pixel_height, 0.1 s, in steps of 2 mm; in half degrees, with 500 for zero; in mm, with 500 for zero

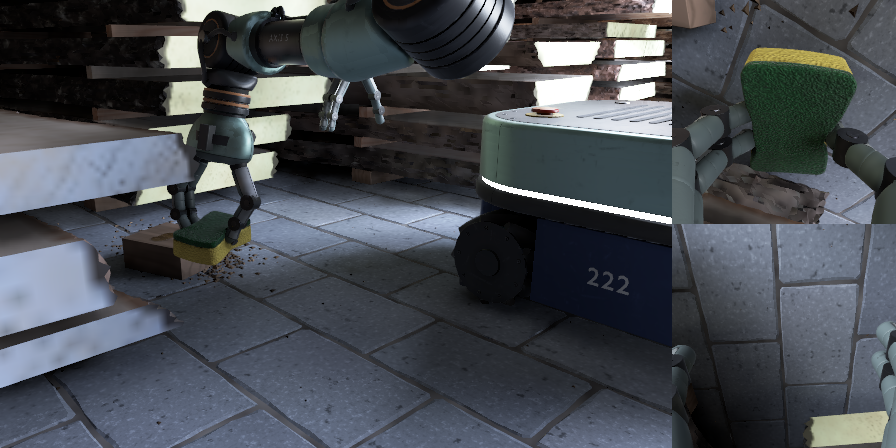R 36 145 1206, 0 100 0, -74 0 -67, 126, tips 0 -75 146, 12 74 147, -12 74 147. L -168 227 745, -17 98 -11, 92 12 -38, 45, tips 0 35 146, 12 -28 147, -12 -27 147. Camera 339, 0 29 96, 100 0 0

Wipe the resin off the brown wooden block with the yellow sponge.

R353119097500500500500 L188217056501515500485t500494499i500504499m500504499
